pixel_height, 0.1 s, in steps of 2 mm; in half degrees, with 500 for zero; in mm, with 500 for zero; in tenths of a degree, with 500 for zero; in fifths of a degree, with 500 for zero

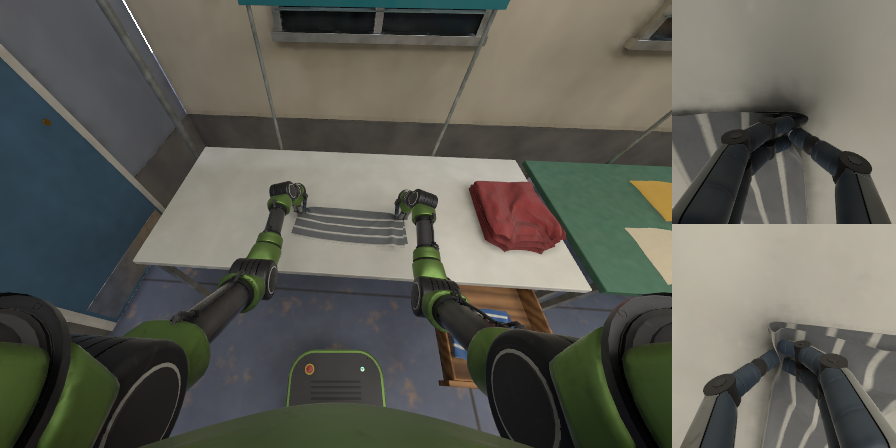R 278 807 608, -6 99 13, 14 14 -98, 0, tips 0 -13 146, 12 2 146, -12 2 147. L -151 807 645, 8 99 12, 30 -13 94, 0, tips 0 14 142, 12 2 144, -12 2 144. Base. Head 0 55. Camera 1612, 0 82 57, 100 0 0

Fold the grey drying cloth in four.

R397214403502500499500t500502495i500509498m500507497 L302208403502500500500t500501500i500488500m500487500 B500500500 E500499
